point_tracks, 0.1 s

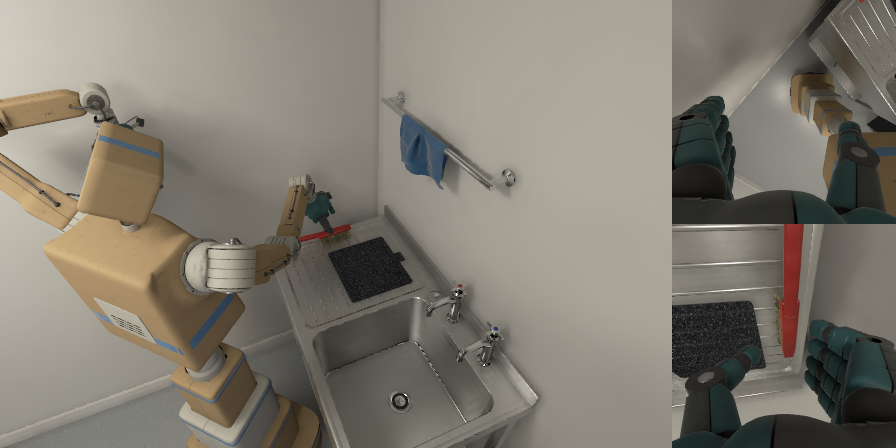R -42 -9 1624, 34 53 78, -34 -70 63, 69, tips 0 -49 180, 43 46 183, 14 46 183, -14 46 183, -43 46 183. L -660 -153 1227, 6 75 66, 91 23 -35, 156, tips 0 97 180, 43 -93 183, 14 -93 183, -14 -93 183, -43 -93 183. Camera 2098, -7 -75 -66
0: (314.6, 205.2, 1.531)
1: (328.6, 228.2, 1.596)
2: (322.0, 213.9, 1.652)
3: (0.000, -0.049, 0.180)
4: (0.043, 0.046, 0.183)
5: (0.014, 0.046, 0.183)
6: (-0.014, 0.046, 0.183)
7: (-0.043, 0.046, 0.183)
10: (116.8, 143.6, 1.148)
11: (153.2, 181.3, 1.197)
12: (114.2, 171.4, 1.258)
13: (0.000, 0.097, 0.180)
14: (0.043, -0.093, 0.183)
15: (0.014, -0.093, 0.183)
16: (-0.014, -0.093, 0.183)
17: (-0.043, -0.093, 0.183)

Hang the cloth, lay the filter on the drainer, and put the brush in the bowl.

0: (314.5, 207.0, 1.536)
1: (328.3, 229.7, 1.603)
2: (321.7, 215.1, 1.658)
10: (116.8, 143.6, 1.149)
11: (153.2, 181.2, 1.197)
12: (114.2, 171.4, 1.258)
